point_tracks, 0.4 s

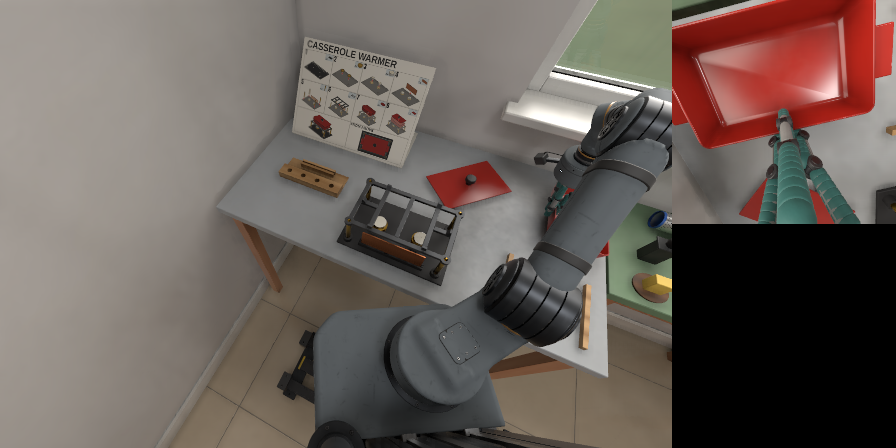R 623 -40 829, 15 58 80, 7 80 -59, 8. Base. Head -4 58. Camera 1518, 0 -53 -85
0: (571.5, 180.2, 0.733)
1: (547.8, 205.6, 0.837)
2: (552.8, 213.0, 0.820)
base: (0.000, 0.000, 0.000)
head: (-0.071, 1.013)

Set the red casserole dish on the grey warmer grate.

0: (560.7, 175.0, 0.686)
1: (536.8, 202.7, 0.790)
2: (541.9, 208.1, 0.778)
head: (-0.072, 1.013)
